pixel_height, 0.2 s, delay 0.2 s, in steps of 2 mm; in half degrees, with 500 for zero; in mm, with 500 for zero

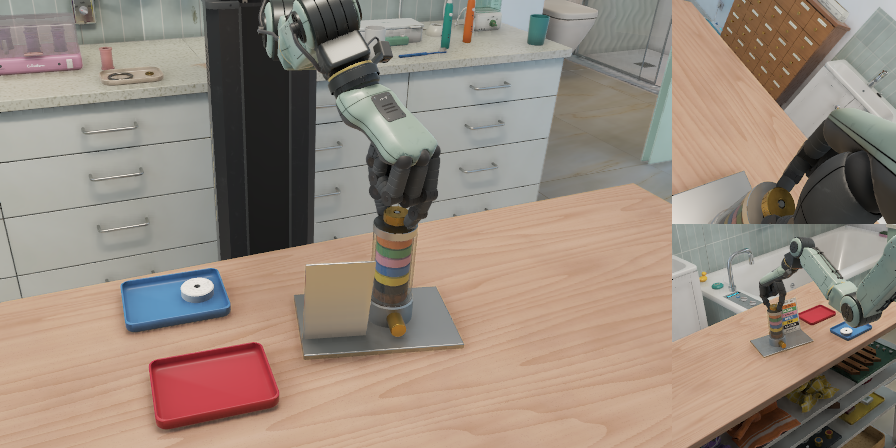R 94 413 790, 0 100 0, 69 0 -72, 13, tips 20 33 148, 21 78 150, 8 54 76, -14 51 67. Camera 1438, 1 48 88, 100 -3 0

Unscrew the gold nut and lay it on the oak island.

R397202513500500500502t500499500i500501500m500500501r500499501
